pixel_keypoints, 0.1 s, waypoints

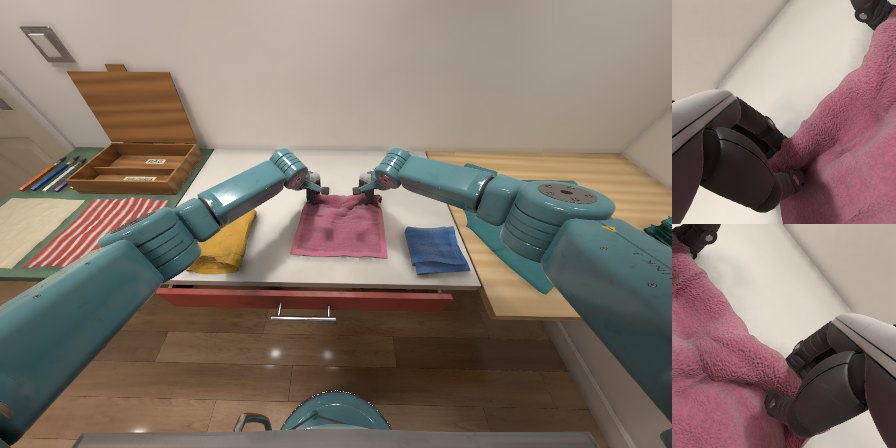R 95 -73 714, 0 65 76, -20 -75 64, 4, tips 16 41 121, 21 59 124, 4 61 124. L -71 -74 714, 1 65 76, -19 75 -63, 4, tips 16 -41 122, 21 -59 124, 4 -61 124. Base. Head 0 50. Camera 625, 0 -64 -77

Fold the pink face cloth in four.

R533422506530470508529466500t501512496i500488496m500494498 L473421508476470509477465501t501490497i499510497m500505499 B500500500 E496501
